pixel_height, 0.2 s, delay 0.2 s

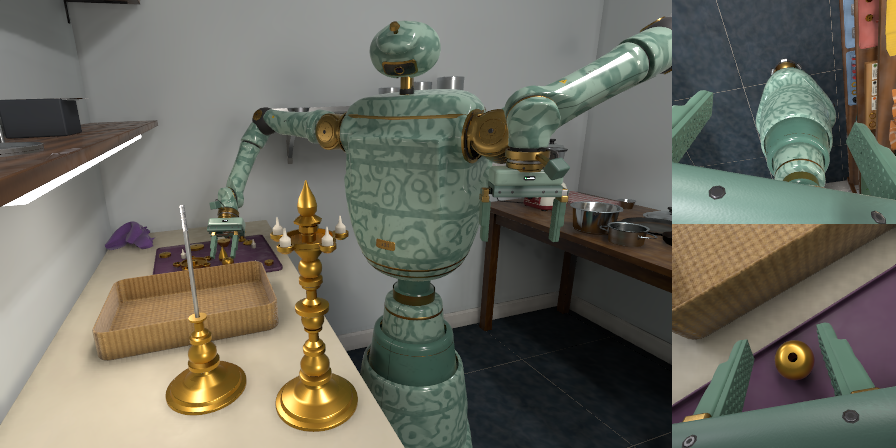R -368 450 1217, -2 71 -71, -100 0 3, 53. L 323 239 711, 0 100 1, -99 0 11, 110. Base. Camera 523, -1 28 96, 100 3 0

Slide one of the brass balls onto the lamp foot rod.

R222257063 L518233284 B500500500
